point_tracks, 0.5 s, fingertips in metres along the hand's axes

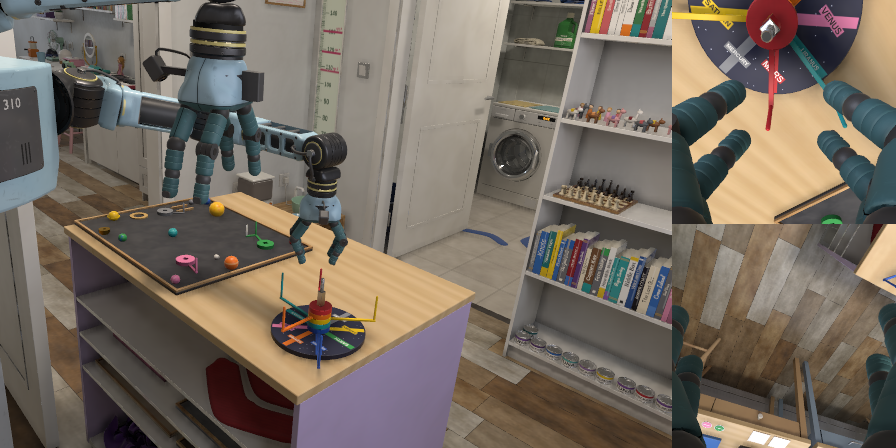R -141 -58 636, -9 93 35, 30 -31 90, 112, tips 19 -66 131, 19 66 131, -19 66 131, -19 -66 131. L -40 63 1131, -8 93 36, -99 -4 -11, 46, tips 19 31 131, 19 -31 131, -19 -31 131, -19 32 131. Base. Camera 1400, 9 -93 -35
0: (216.8, 68.2, 0.594)
1: (184.3, 187.9, 0.577)
2: (240.7, 162.1, 0.696)
3 thumb: (0.019, -0.066, 0.131)
4 index: (0.019, 0.066, 0.131)
5 middle: (-0.019, 0.066, 0.131)
6 ring: (-0.019, -0.066, 0.131)
10: (320.0, 198.9, 1.088)
11: (300.2, 252.6, 1.128)
12: (331.8, 253.7, 1.135)
13 thumb: (0.019, 0.031, 0.131)
14 index: (0.019, -0.031, 0.131)
15 middle: (-0.019, -0.031, 0.131)
16 ring: (-0.019, 0.032, 0.131)
base: (0.000, 0.000, 0.000)

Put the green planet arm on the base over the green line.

0: (217.0, 68.0, 0.595)
1: (184.4, 187.4, 0.578)
2: (240.8, 161.8, 0.697)
10: (297.9, 189.1, 1.223)
11: (280.5, 238.1, 1.258)
12: (308.4, 237.9, 1.274)
16 ring: (-0.019, 0.031, 0.131)
